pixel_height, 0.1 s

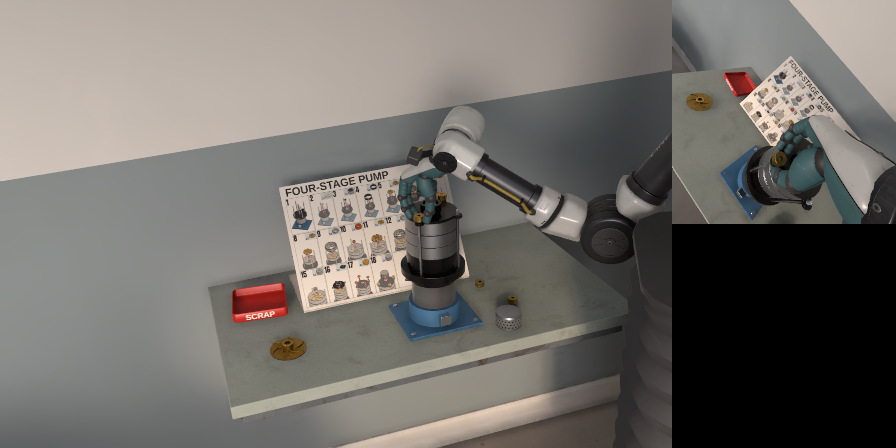R 115 599 1288, -1 100 -1, -60 0 80, 27, tips 15 26 124, 23 67 125, 6 68 125, -10 40 65, -22 40 59. Base. Camera 880, -4 43 90, 100 9 0

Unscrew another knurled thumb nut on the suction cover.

R418214280500556499501t500500500i500500500m500501500r500500501l500500500 B500500500
